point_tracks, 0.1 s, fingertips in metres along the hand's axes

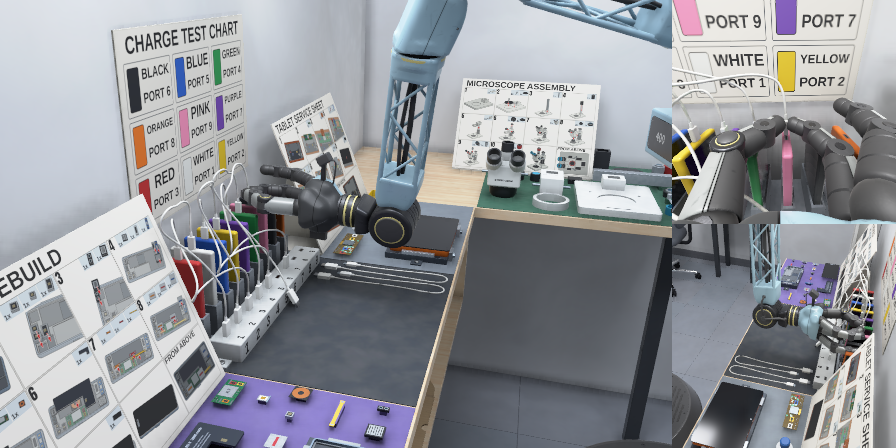R -157 -57 1238, -95 -17 26, 30 -28 91, 0, tips 0 -10 174, 30 73 178, 0 13 176, -30 73 178. Base. Camera 574, 1 -93 -36
0: (311.7, 203.7, 1.207)
1: (250.7, 194.5, 1.229)
2: (255.1, 192.0, 1.247)
3 thumb: (0.000, -0.010, 0.174)
4 index: (0.030, 0.073, 0.178)
5 middle: (0.000, 0.013, 0.176)
6 ring: (-0.030, 0.073, 0.178)
base: (0.000, 0.000, 0.000)

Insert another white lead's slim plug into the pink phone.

0: (311.2, 204.7, 1.208)
1: (250.2, 195.5, 1.230)
2: (254.6, 193.0, 1.249)
3 thumb: (0.000, 0.007, 0.166)
5 middle: (0.000, -0.022, 0.156)
